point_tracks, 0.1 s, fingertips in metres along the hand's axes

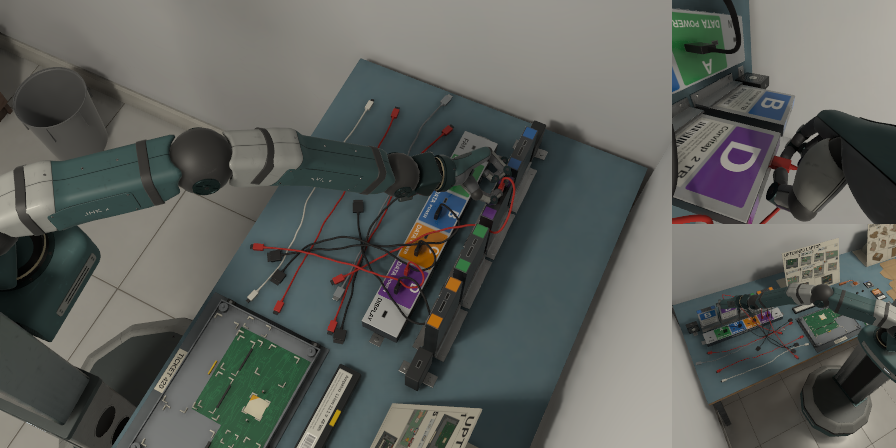R 318 -63 1429, 78 56 29, 49 -83 26, 4, tips 17 33 106, 19 59 108, 6 45 63. Base. Camera 1431, -7 -44 -89
0: (458.3, 151.6, 1.395)
1: (502.8, 194.4, 1.426)
2: (508.5, 183.9, 1.432)
3 thumb: (0.017, 0.033, 0.106)
4 index: (0.019, 0.059, 0.108)
5 middle: (0.006, 0.045, 0.063)
base: (0.000, 0.000, 0.000)

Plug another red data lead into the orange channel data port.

0: (458.7, 151.8, 1.395)
1: (502.5, 195.9, 1.425)
2: (509.5, 182.9, 1.433)
3 thumb: (0.017, 0.029, 0.107)
4 index: (0.019, 0.063, 0.108)
5 middle: (0.006, 0.044, 0.064)
base: (0.000, 0.000, 0.001)
